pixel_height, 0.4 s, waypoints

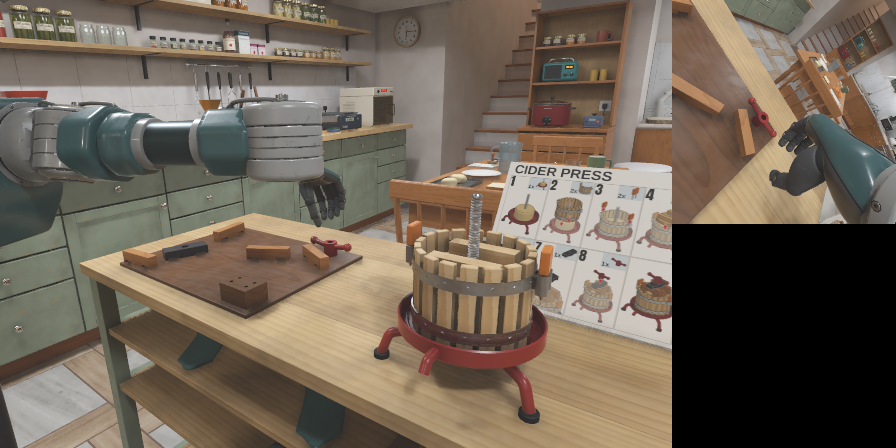R -40 266 967, 19 98 -3, 32 -3 95, 38, tips 15 20 124, 21 73 126, 3 73 125, -12 74 121, -27 75 109. Base. Camera 414, -1 28 96, 100 3 0

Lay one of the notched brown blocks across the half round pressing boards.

R274225106499485505501t500500500i500500500m500500500r500500500l500500500 B500500500
